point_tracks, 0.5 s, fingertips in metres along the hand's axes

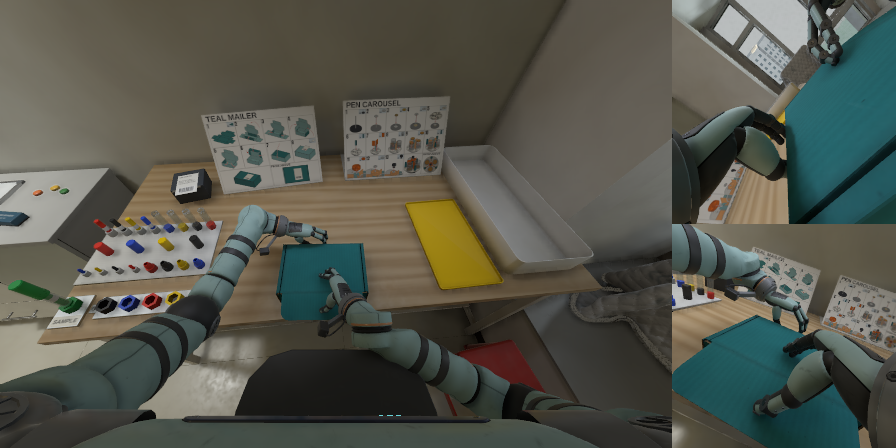R -34 182 593, -50 42 75, -2 -88 48, 78, tips 14 -4 104, 18 86 105, 4 88 105. L -60 61 719, 47 50 73, -88 28 37, 36, tips 13 -15 104, 18 -64 105, 4 -64 105. Base. Head 0 49. Camera 664, 0 -62 -78
0: (346.6, 281.4, 0.502)
1: (321.9, 311.4, 0.570)
2: (322.2, 273.3, 0.617)
3 thumb: (0.014, -0.004, 0.104)
4 index: (0.018, 0.086, 0.105)
5 middle: (0.004, 0.088, 0.105)
10: (293.8, 223.3, 0.631)
11: (309.0, 244.3, 0.729)
12: (323.8, 239.9, 0.708)
13 thumb: (0.013, -0.015, 0.104)
14 index: (0.018, -0.064, 0.105)
15 middle: (0.004, -0.064, 0.105)
base: (0.000, 0.000, 0.000)
head: (0.001, 0.860)

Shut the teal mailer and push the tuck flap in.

0: (346.7, 295.9, 0.511)
1: (322.7, 310.6, 0.603)
2: (322.7, 273.2, 0.622)
3 thumb: (0.012, -0.004, 0.103)
4 index: (0.018, 0.088, 0.105)
5 middle: (0.003, 0.087, 0.106)
10: (294.2, 223.2, 0.632)
11: (309.3, 244.2, 0.730)
12: (324.2, 239.9, 0.709)
